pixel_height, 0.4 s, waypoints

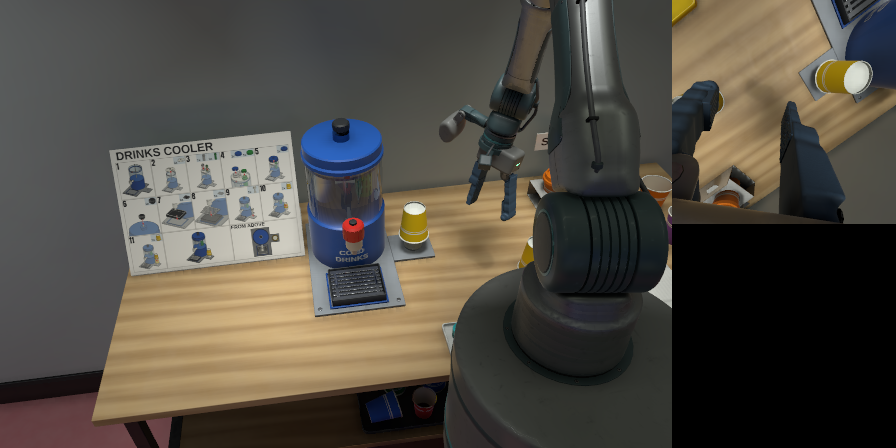R 261 776 993, -22 98 -3, -69 -13 71, 74. Base. Camera 936, -4 64 77, 100 6 0

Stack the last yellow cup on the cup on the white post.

R528224116500487498500 B500500500
